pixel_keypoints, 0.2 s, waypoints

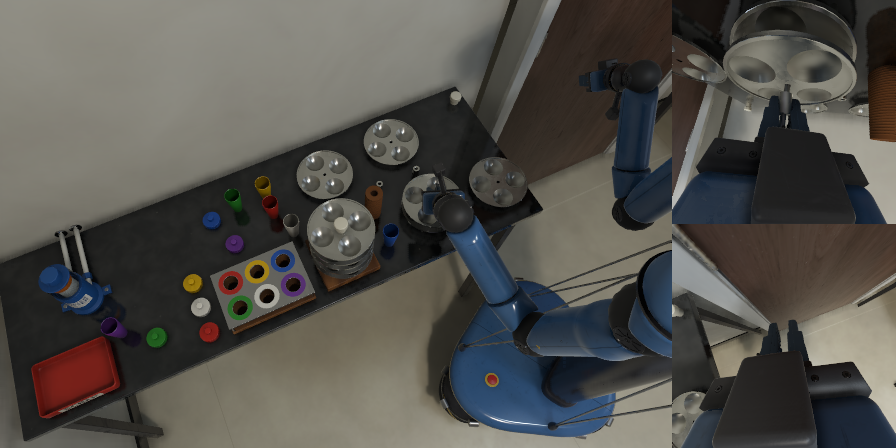R 682 -391 1352, -7 -25 97, 98 -21 2, 14. L 256 -81 1295, -1 -28 96, -100 7 1, 17. Base. Camera 1234, -3 -43 -90

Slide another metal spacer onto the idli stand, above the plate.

R775282500 L606472509586456508606455508 B500500500
